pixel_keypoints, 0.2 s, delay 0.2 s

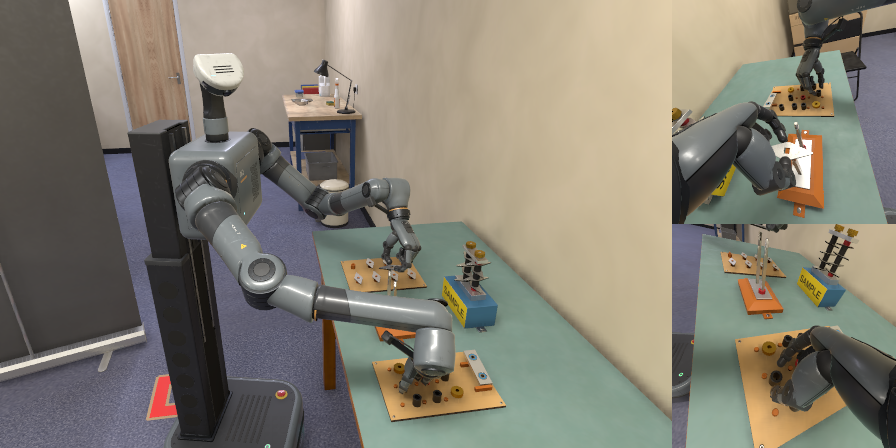R 162 355 971, -32 81 49, 55 -27 79, 16, tips 16 23 123, 26 69 124, 6 43 74, -13 40 66. L 159 122 1195, -32 91 25, -62 -40 67, 11, tips 17 -27 108, 25 -64 109, 6 -45 64, -14 -43 57. Base. Camera 754, 0 -91 -40

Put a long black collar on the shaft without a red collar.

R591684505565745502572729508t500500500i500500500m500500500r500500500 L570511504552567501557572507t502489496i499510496m500500499r500500500 B500500500
